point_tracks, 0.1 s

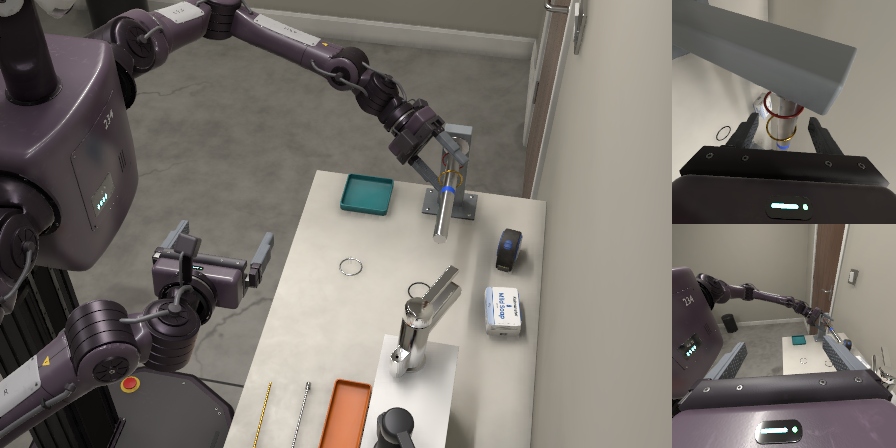R -151 17 1187, 22 -54 81, 98 14 -17, 110. L 217 -99 1670, 66 74 -15, 45 -55 -71, 72. Camera 1303, -1 -69 -72
0: (192.9, 288.8, 1.089)
1: (178.7, 229.2, 1.198)
2: (270.1, 242.6, 1.176)
10: (406.4, 125.6, 1.688)
11: (461.9, 156.5, 1.638)
12: (435.9, 184.7, 1.703)

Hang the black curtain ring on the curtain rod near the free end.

0: (192.9, 288.8, 1.089)
1: (178.8, 229.2, 1.198)
2: (270.2, 242.6, 1.176)
10: (396.6, 121.0, 1.683)
11: (451.6, 152.2, 1.633)
12: (426.3, 180.2, 1.699)
